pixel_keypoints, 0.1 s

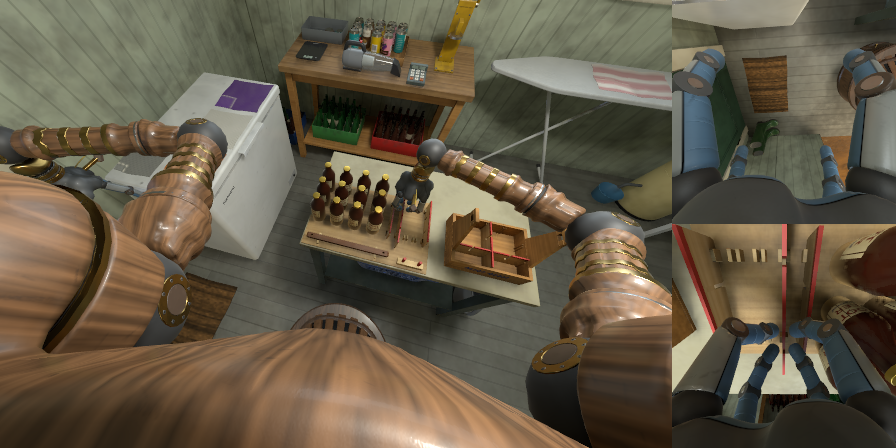R 283 -80 918, 0 46 89, -50 -77 40, 28, tips 0 -24 179, 24 0 179, 0 24 179, -24 0 179. L -739 -42 744, 0 47 88, 90 -39 21, 195, tips 0 110 179, 110 0 179, 0 -110 179, -110 0 179. Base. Camera 878, 0 -46 -89

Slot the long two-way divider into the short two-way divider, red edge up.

R577444503570475506565465500t500502500i498500500m500497500r503500500 B500500500
